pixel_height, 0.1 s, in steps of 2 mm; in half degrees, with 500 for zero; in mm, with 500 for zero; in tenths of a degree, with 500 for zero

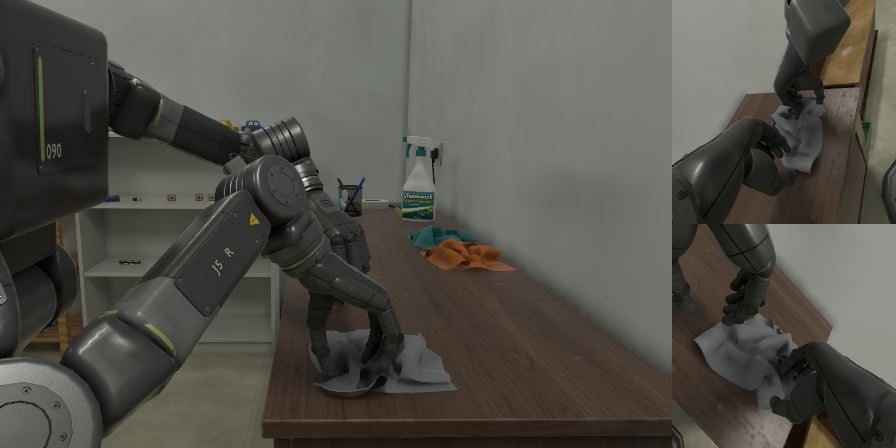R 18 270 593, -1 100 0, 96 1 29, 35, tips 15 22 124, 21 71 125, 4 72 126, -13 72 121, -28 75 110. L -12 230 727, -1 100 0, -77 -1 64, 24, tips 15 -27 124, 21 -66 125, 4 -66 125, -12 -67 121, -28 -69 109. Base. Camera 1108, 0 18 98, 100 -1 0

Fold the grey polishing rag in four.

R347370411500500500501t500500500i500500500m500501500r500500500l500500500 L324290439500500500499t500500500i500500500m500500500r500500500l500500500 B500500500
